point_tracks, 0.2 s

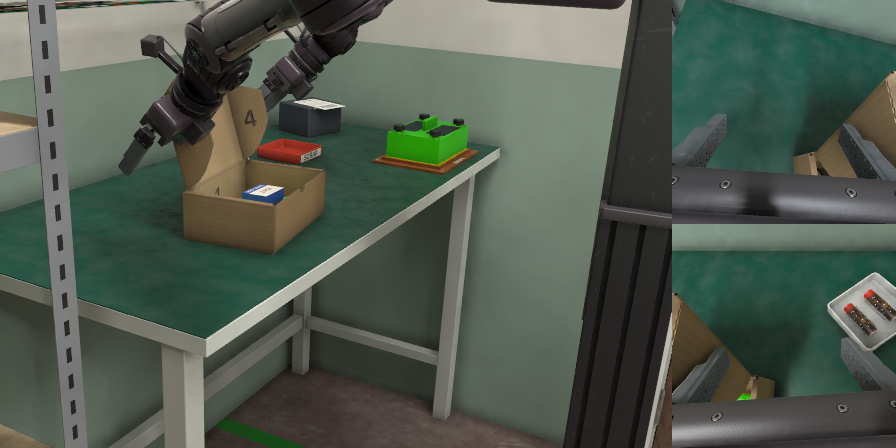R -154 -211 1471, -73 65 22, 17 -15 97, 108. L -268 -110 1170, -56 50 66, 49 -44 75, 108. Base. Camera 458, 4 -94 -33
0: (298.7, 65.3, 1.444)
1: (242.7, 110.0, 1.408)
2: (261.2, 109.5, 1.533)
10: (189.6, 100.0, 1.091)
11: (181.8, 133.5, 1.218)
12: (124.3, 165.8, 1.122)
base: (0.000, 0.000, 0.000)

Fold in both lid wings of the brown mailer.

0: (304.9, 67.2, 1.437)
1: (248.8, 112.2, 1.400)
2: (266.8, 111.7, 1.527)
10: (199.1, 101.9, 1.090)
11: (191.3, 135.1, 1.218)
12: (133.5, 168.0, 1.121)
